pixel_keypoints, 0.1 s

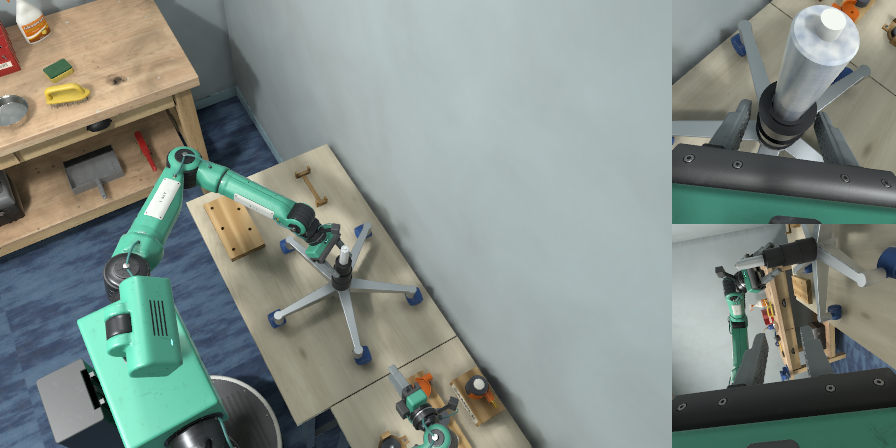R 152 398 1510, -49 -61 63, 9 68 73, 36. L 17 123 1754, 58 67 47, -50 74 -45, 68. Base. Camera 1781, 4 -50 -87

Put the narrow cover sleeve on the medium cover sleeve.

R582777500 L471510498488566498502533498 B500500500
